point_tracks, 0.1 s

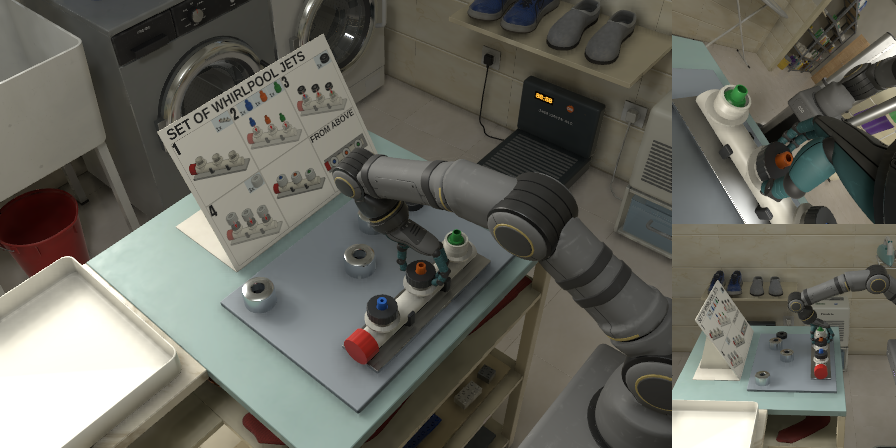R 145 79 1202, 6 71 70, 87 30 -38, 47, tips 10 8 104, 20 68 105, 3 68 106. Base. Camera 1849, -6 -71 -70
0: (422.5, 219.1, 1.118)
1: (402.7, 263.3, 1.215)
2: (439.4, 276.3, 1.189)
3: (0.010, 0.008, 0.104)
4: (0.020, 0.068, 0.105)
5: (0.003, 0.068, 0.106)
base: (0.000, 0.000, 0.000)

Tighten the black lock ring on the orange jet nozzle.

0: (422.4, 216.3, 1.114)
1: (401.0, 261.6, 1.210)
2: (441.0, 273.0, 1.187)
3: (0.010, 0.005, 0.104)
4: (0.020, 0.070, 0.105)
5: (0.003, 0.069, 0.106)
